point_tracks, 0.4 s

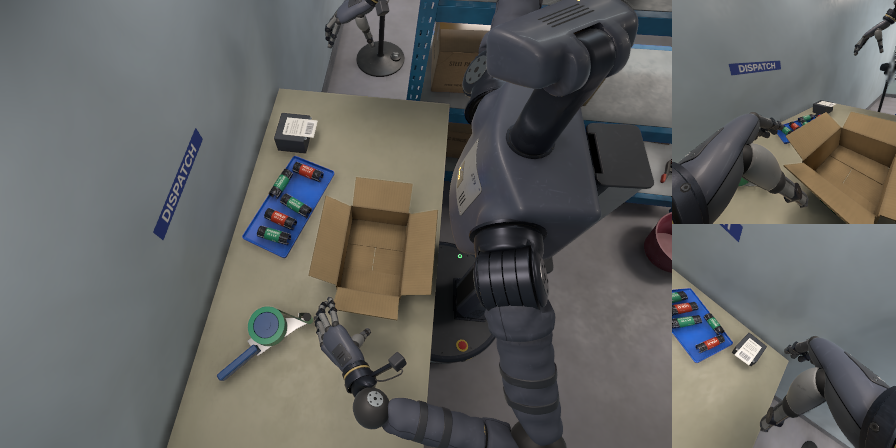R 42 -508 1073, 7 42 91, -99 -7 11, 96, tips 15 -12 123, 21 106 124, 4 106 125, -13 107 122, -28 104 102. L 28 223 911, 17 -29 94, 79 61 5, 96, tips 15 12 123, 21 -106 124, 4 -106 125, -13 -107 122, -28 -104 102. Base. Camera 1164, -7 -42 -91
0: (348.4, 2.0, 0.964)
1: (370.6, 42.6, 1.067)
2: (329.5, 41.8, 1.079)
3: (0.015, -0.012, 0.123)
4: (0.021, 0.106, 0.124)
5: (0.004, 0.106, 0.125)
6: (-0.013, 0.107, 0.122)
7: (-0.028, 0.104, 0.102)
10: (338.8, 346.7, 0.798)
11: (365.8, 331.1, 0.914)
12: (327.6, 301.9, 0.908)
13: (0.015, 0.012, 0.123)
14: (0.021, -0.106, 0.124)
15: (0.004, -0.106, 0.125)
16: (-0.013, -0.107, 0.122)
17: (-0.028, -0.104, 0.102)
base: (0.000, 0.000, 0.000)

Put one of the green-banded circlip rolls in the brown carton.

0: (341.8, 19.0, 0.974)
1: (359.9, 56.4, 1.080)
2: (327.5, 57.6, 1.086)
3: (0.015, 0.006, 0.125)
4: (0.021, 0.088, 0.126)
5: (0.004, 0.092, 0.125)
6: (-0.013, 0.092, 0.122)
7: (-0.027, 0.094, 0.107)
10: (339.8, 348.1, 0.817)
11: (365.0, 331.9, 0.932)
12: (330.4, 305.0, 0.927)
13: (0.015, 0.002, 0.124)
14: (0.021, -0.096, 0.126)
15: (0.004, -0.100, 0.125)
16: (-0.013, -0.100, 0.122)
17: (-0.028, -0.101, 0.104)
